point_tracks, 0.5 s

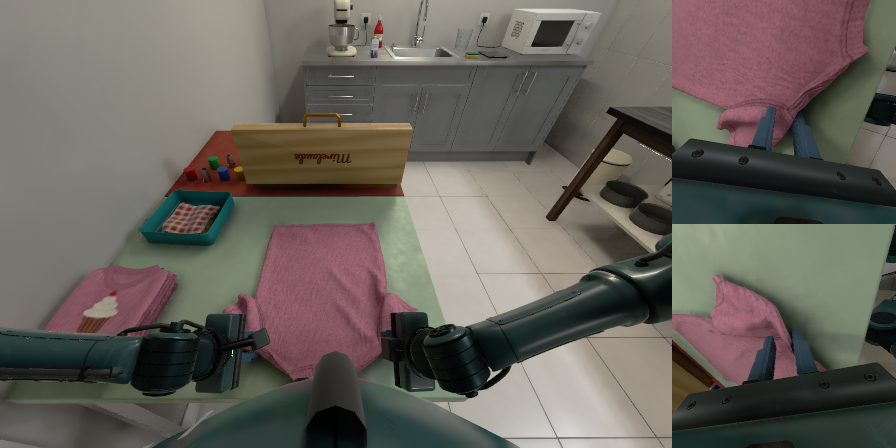R 102 235 510, -21 34 92, 0 94 -35, 23. L -165 238 510, 20 34 92, 1 94 -35, 23. Base. Head 0 43. Camera 1348, 0 -73 -68
0: (417.7, 349.2, 0.400)
1: (386.4, 331.0, 0.518)
2: (387.9, 355.4, 0.503)
10: (212.2, 350.8, 0.400)
11: (249.8, 356.4, 0.503)
12: (252.1, 332.2, 0.518)
base: (0.000, 0.000, 0.000)
head: (-0.001, 0.752)

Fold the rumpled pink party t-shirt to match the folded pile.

0: (418.7, 344.7, 0.390)
1: (387.7, 329.8, 0.507)
2: (390.0, 360.0, 0.485)
10: (209.5, 346.8, 0.389)
11: (246.0, 361.7, 0.486)
12: (249.8, 331.2, 0.508)
